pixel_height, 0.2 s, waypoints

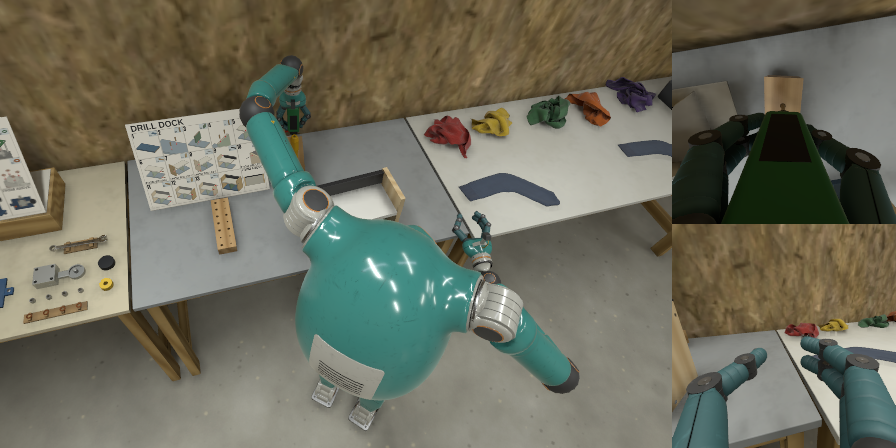R 506 1096 837, -9 -4 100, 100 0 9, 36, tips 0 -27 145, 12 26 146, -12 26 146. L -83 1060 1201, 1 100 0, 100 -1 10, 35, tips 0 25 145, 12 -27 146, -12 -26 146. Base. Camera 1235, 5 81 58, 100 -7 0

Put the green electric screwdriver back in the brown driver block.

R467217139500500500499t500500500i500500500m500500500 L293128155500500500485t500457473i500537484m500536484
